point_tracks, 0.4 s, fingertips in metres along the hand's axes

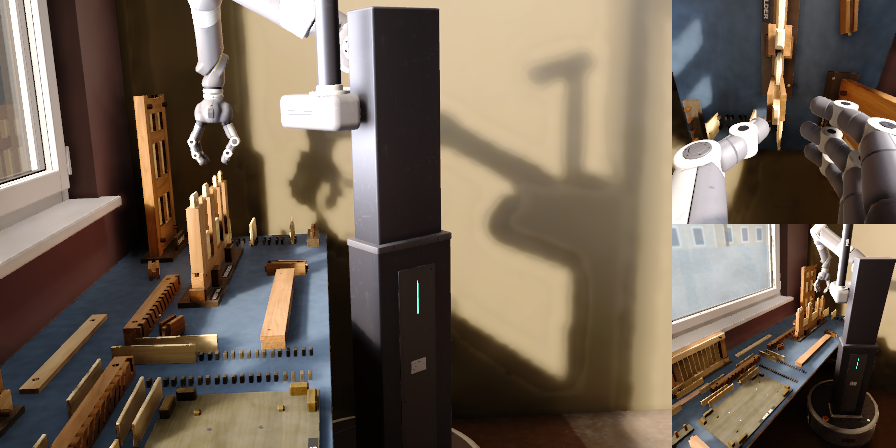R -369 -206 2040, 0 97 22, -100 0 -3, 35, tips 0 -29 176, 30 37 178, 0 29 178, -30 37 178. Base. Camera 529, -4 -98 -21
0: (213.0, 116.0, 2.014)
1: (223.5, 155.7, 2.041)
2: (205.4, 155.7, 2.039)
3 thumb: (0.000, -0.029, 0.176)
4 index: (0.030, 0.037, 0.178)
5 middle: (0.000, 0.029, 0.178)
6 ring: (-0.030, 0.037, 0.178)
base: (0.000, 0.000, 0.000)

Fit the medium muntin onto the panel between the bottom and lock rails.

0: (191.0, 114.0, 1.966)
1: (202.9, 154.8, 2.000)
2: (179.6, 154.2, 1.991)
3 thumb: (0.000, -0.037, 0.176)
4 index: (0.030, 0.034, 0.178)
5 middle: (0.000, 0.035, 0.179)
6 ring: (-0.030, 0.035, 0.178)
